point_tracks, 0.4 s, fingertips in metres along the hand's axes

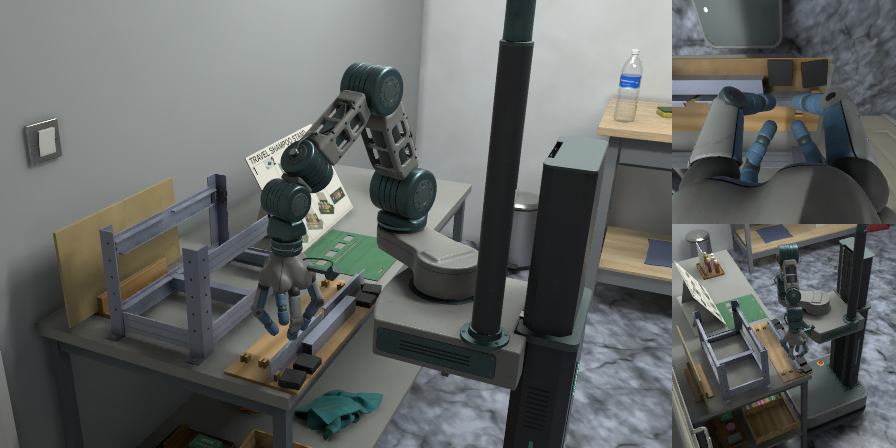R -95 198 1355, -1 93 38, -94 12 -32, 36, tips 0 -28 157, 28 0 158, 0 27 157, -28 0 158. Base. Camera 791, 1 -93 -38
0: (286.1, 268.8, 1.310)
1: (300.5, 321.5, 1.364)
2: (273.2, 326.1, 1.346)
3 thumb: (0.000, -0.028, 0.157)
4 index: (0.028, 0.000, 0.158)
5 middle: (0.000, 0.027, 0.157)
6 ring: (-0.028, 0.000, 0.158)
base: (0.000, 0.000, 0.000)

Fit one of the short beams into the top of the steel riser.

0: (285.3, 273.0, 1.314)
1: (299.8, 325.4, 1.369)
2: (272.4, 330.0, 1.351)
3 thumb: (0.000, -0.027, 0.157)
